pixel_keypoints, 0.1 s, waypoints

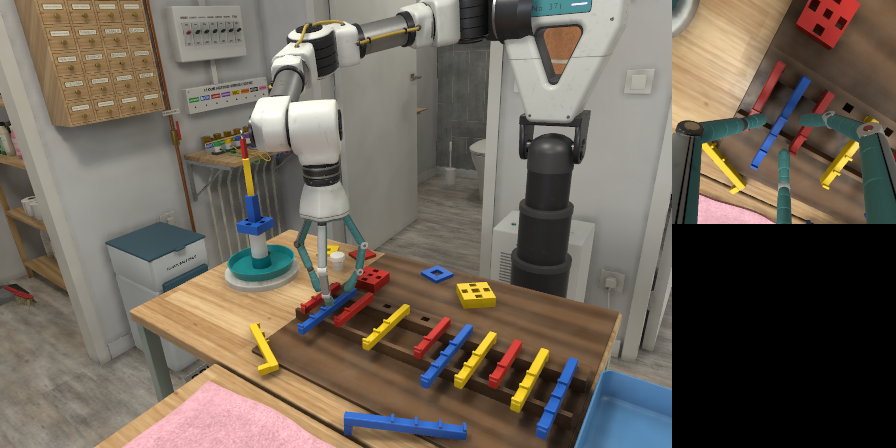R -7 118 815, 8 92 38, 79 18 -59, 47, tips 0 -31 199, 25 14 199, -26 15 199. Base. Camera 1339, -7 -92 -38

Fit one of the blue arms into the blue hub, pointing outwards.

R490507502479591503511608499t500500500i502501500m498501500 B500499500
